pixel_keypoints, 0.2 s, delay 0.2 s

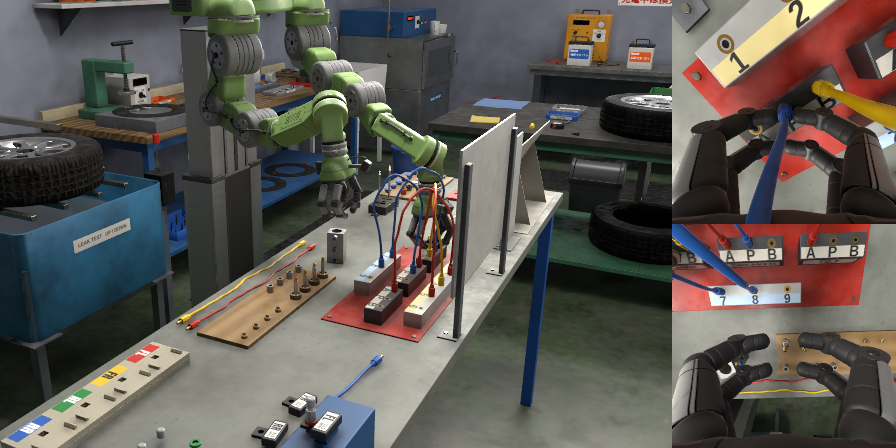R 16 -19 1676, 12 96 27, -46 29 -84, 27, tips 18 -21 131, 18 22 131, -18 21 131, -18 -21 130. L 250 64 1857, 5 97 25, -89 15 -43, 12, tips 20 15 131, 18 -13 131, -18 -7 129, -18 8 129. Base. Camera 720, 1 -94 -34

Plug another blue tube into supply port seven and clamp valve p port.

R500414500511482502500492498t500500500i500500500m500500500r500500500 L592470500585537499600533502t499510500i500490499m500484501r500516501 B500500500
